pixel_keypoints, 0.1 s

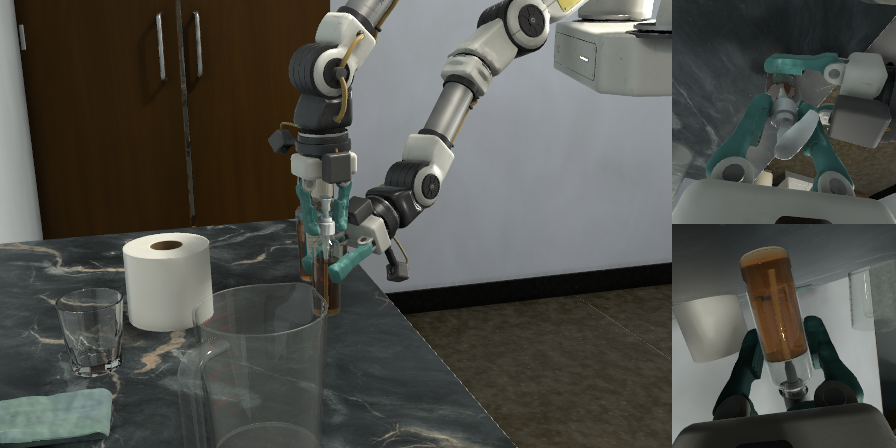R -14 55 1065, -64 58 -51, 71 19 -68, 33. L -14 -2 1051, 2 96 28, 88 -15 44, 21. Camera 417, -2 -96 -28

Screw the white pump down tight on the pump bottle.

R544483500478556497500567503 L486359499496497491480497509
